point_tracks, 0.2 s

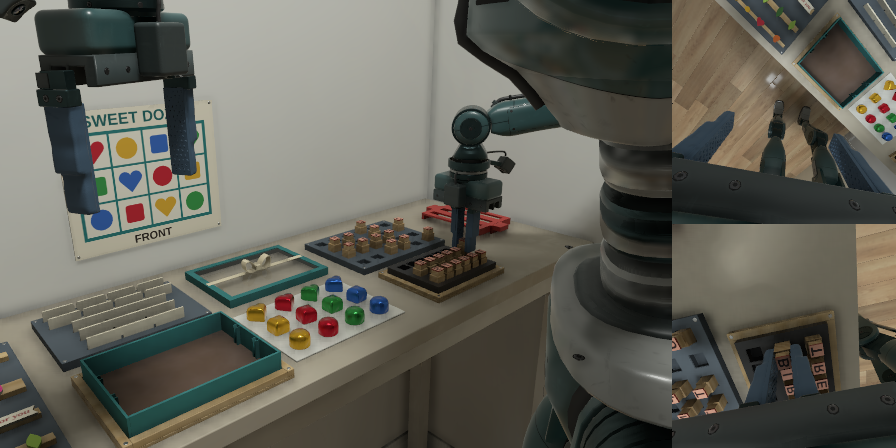R 228 34 1003, 1 95 32, 66 23 -72, 17. L -155 -37 442, 1 95 32, 34 -30 89, 110. Base. Camera 398, -1 -95 -32
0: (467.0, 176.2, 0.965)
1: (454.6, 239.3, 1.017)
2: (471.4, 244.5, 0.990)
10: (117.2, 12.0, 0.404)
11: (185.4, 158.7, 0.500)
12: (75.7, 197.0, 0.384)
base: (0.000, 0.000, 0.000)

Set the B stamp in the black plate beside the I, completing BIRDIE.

0: (466.9, 180.7, 0.968)
1: (458.1, 244.6, 1.013)
2: (467.3, 247.5, 0.999)
10: (117.0, 12.0, 0.404)
11: (185.3, 158.7, 0.500)
12: (75.6, 197.1, 0.384)
